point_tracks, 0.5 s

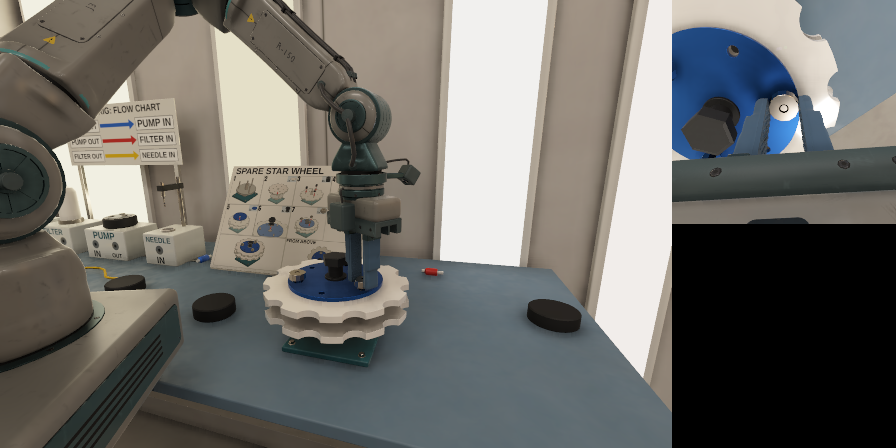R 39 77 488, 3 98 22, 57 16 -80, 26. Base. Camera 1172, -2 -97 -23
0: (360.5, 194.5, 0.461)
1: (352.1, 270.7, 0.506)
2: (371.7, 279.7, 0.469)
base: (0.000, 0.000, 0.000)

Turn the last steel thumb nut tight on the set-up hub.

0: (361.0, 194.6, 0.461)
1: (358.7, 273.2, 0.496)
2: (365.6, 277.5, 0.478)
